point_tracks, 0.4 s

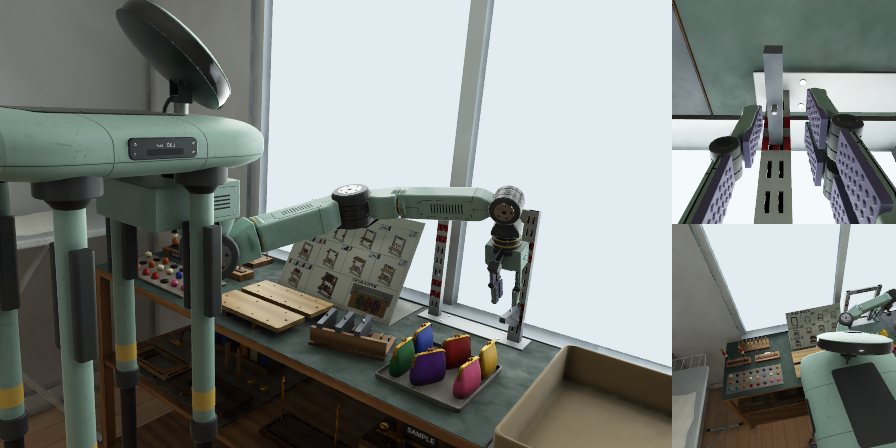R 410 172 1238, 15 87 47, -79 -18 59, 32. Base. Camera 1354, 6 -97 -23
0: (505.6, 252.5, 1.181)
1: (515.9, 297.3, 1.222)
2: (494.8, 291.6, 1.253)
base: (0.000, 0.000, 0.000)

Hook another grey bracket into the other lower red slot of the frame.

0: (470.4, 243.5, 1.162)
1: (481.7, 289.1, 1.205)
2: (460.1, 283.4, 1.235)
